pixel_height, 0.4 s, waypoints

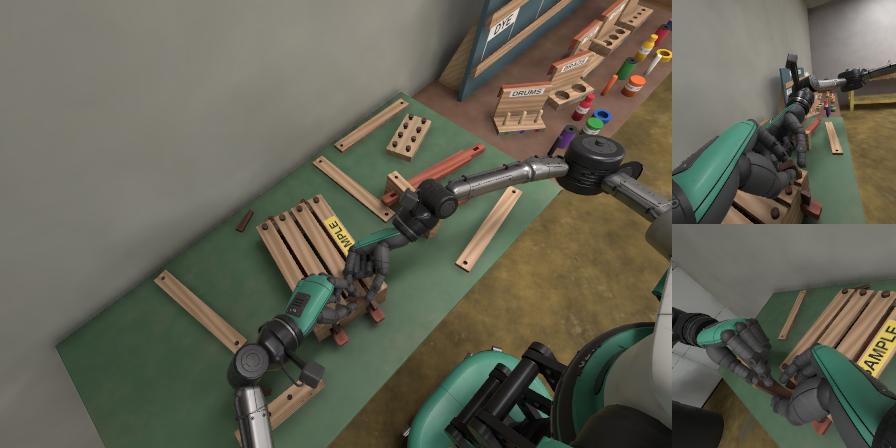R 11 653 246, -21 42 -88, -89 29 35, 9, tips 15 31 124, 15 67 125, 6 45 64, -10 41 58, -22 41 52. L -7 635 227, 61 76 23, -18 41 -89, 0, tips 15 -36 124, 16 -56 125, 6 -44 65, -10 -41 58, -21 -41 52. Base. Camera 828, -5 85 52, 100 6 0

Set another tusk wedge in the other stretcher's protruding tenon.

R376263193507503502512t500490500i500505500m500499509r500499504l501498505 L355289186494488505501t501494499i501505498m500500501r500499501l501500500 B500500500
